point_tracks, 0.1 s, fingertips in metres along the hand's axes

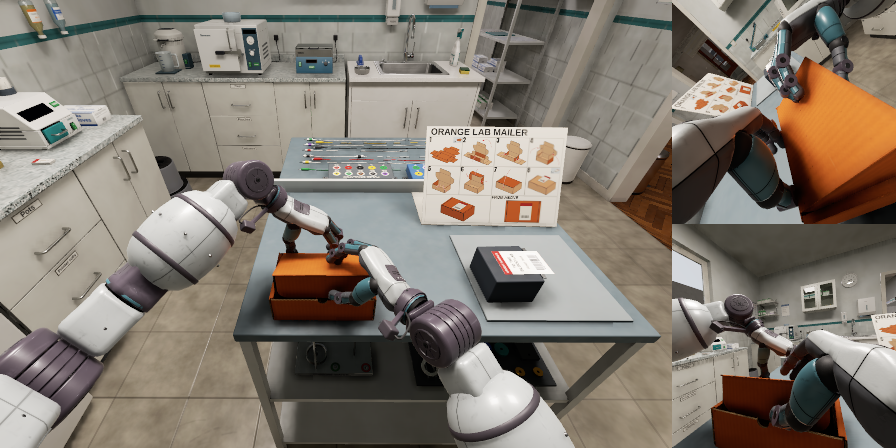R 0 112 658, -71 25 66, 0 -94 35, 55, tips 21 20 153, 30 96 154, 6 96 155. L -60 69 787, 2 69 73, -100 7 -4, 70, tips 22 -12 154, 30 -103 155, 6 -103 154. Base. Head 0 38. Camera 1456, 0 -79 -62
0: (380.0, 266.5, 0.578)
1: (334.8, 293.1, 0.644)
2: (334.8, 258.0, 0.671)
3 thumb: (0.021, 0.020, 0.153)
4 index: (0.030, 0.096, 0.154)
5 middle: (0.006, 0.096, 0.155)
10: (307.6, 217.0, 0.700)
11: (293.8, 251.2, 0.785)
12: (329.1, 248.5, 0.788)
13 thumb: (0.022, -0.012, 0.154)
14 index: (0.030, -0.103, 0.155)
15 middle: (0.006, -0.103, 0.154)
base: (0.000, 0.000, 0.000)
head: (0.001, 0.665)

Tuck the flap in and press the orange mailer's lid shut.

0: (379.5, 262.5, 0.581)
1: (334.9, 298.6, 0.634)
2: (334.8, 255.4, 0.678)
3 thumb: (0.022, 0.007, 0.153)
4 index: (0.030, 0.106, 0.154)
5 middle: (0.005, 0.105, 0.154)
10: (307.5, 217.2, 0.700)
11: (293.9, 251.3, 0.785)
12: (328.9, 248.8, 0.789)
13 thumb: (0.023, -0.013, 0.154)
15 middle: (0.006, -0.104, 0.154)
